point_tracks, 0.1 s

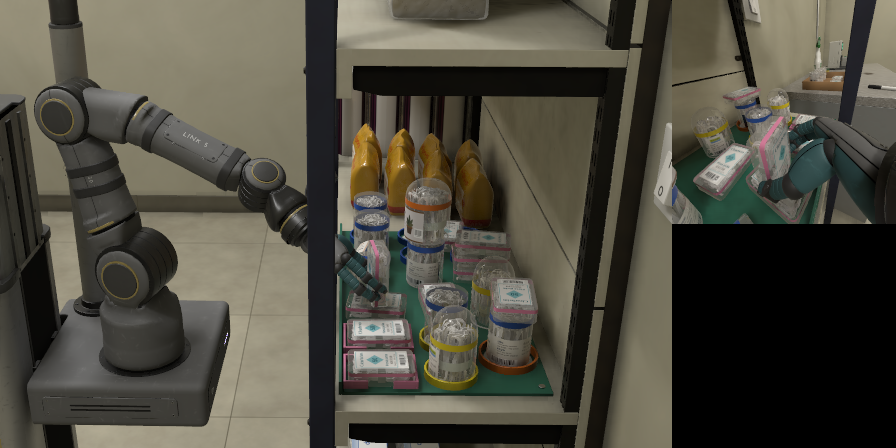R 54 80 1255, 76 55 34, 12 40 -91, 50, tips 13 8 105, 18 70 105, 4 71 105. Base. Camera 631, 0 -92 -40
0: (308.4, 232.9, 1.214)
1: (369.3, 268.2, 1.286)
2: (377.2, 290.6, 1.223)
3: (0.013, 0.008, 0.105)
4: (0.018, 0.070, 0.105)
5: (0.004, 0.071, 0.105)
base: (0.000, 0.000, 0.000)

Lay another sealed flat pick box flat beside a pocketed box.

0: (309.0, 226.0, 1.209)
1: (370.5, 264.5, 1.275)
2: (376.6, 281.9, 1.225)
3: (0.013, 0.023, 0.104)
4: (0.017, 0.060, 0.105)
5: (0.004, 0.065, 0.105)
